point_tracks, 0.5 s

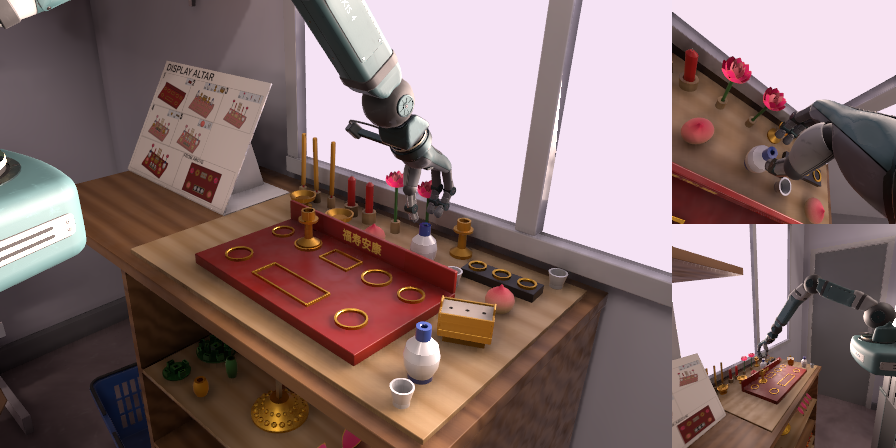R 153 -22 991, -1 91 42, 79 -24 56, 35, tips 16 22 125, 24 72 126, 7 72 125. Base. Camera 509, 1 -91 -42
0: (429.6, 142.9, 0.941)
1: (412.4, 214.0, 0.976)
2: (434.9, 206.7, 1.006)
3: (0.016, 0.022, 0.125)
4: (0.024, 0.072, 0.126)
5: (0.007, 0.072, 0.125)
base: (0.000, 0.000, 0.000)

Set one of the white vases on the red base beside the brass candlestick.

0: (431.3, 145.4, 0.941)
1: (414.5, 216.4, 0.976)
2: (436.9, 208.9, 1.006)
3: (0.015, 0.022, 0.125)
